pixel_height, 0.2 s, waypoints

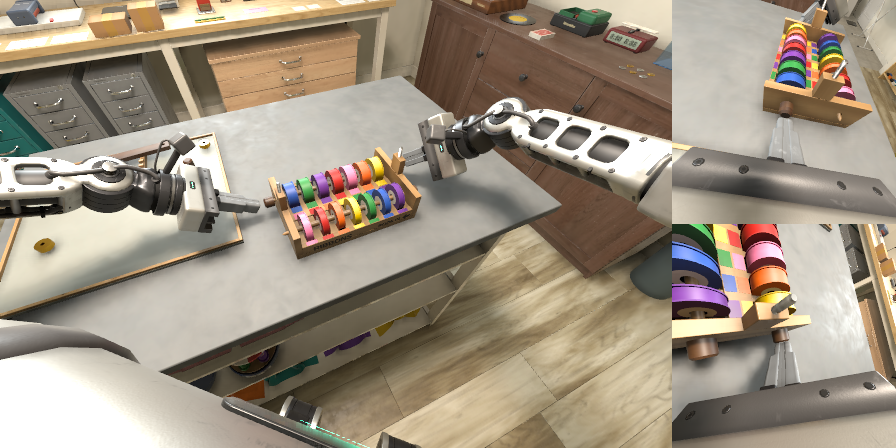R 136 386 469, -63 67 39, -29 -67 68, 0. L -155 387 346, 76 57 33, 40 0 -92, 0. Base. Head 18 52. Camera 428, 0 79 62, 100 0 0

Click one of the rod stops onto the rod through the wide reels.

R399161042500501500500 L253205039500500501500 B500500500 E500500
